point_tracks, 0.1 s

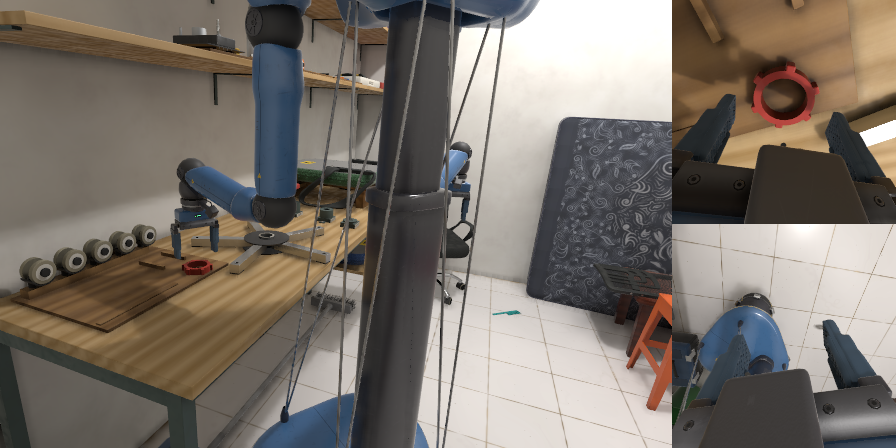R 409 -29 1415, -5 96 28, 100 6 -1, 76. L -396 74 1127, -5 96 28, 78 -14 61, 94. Base. Camera 483, 5 -96 -29
0: (454.6, 181.5, 1.381)
1: (436.5, 214.1, 1.416)
2: (463.5, 215.6, 1.414)
10: (193.4, 208.2, 1.093)
11: (214.8, 245.8, 1.162)
12: (174.8, 252.9, 1.092)
base: (0.000, 0.000, 0.000)

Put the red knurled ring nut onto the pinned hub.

10: (193.6, 210.8, 1.095)
11: (214.9, 248.1, 1.164)
12: (175.0, 255.4, 1.094)
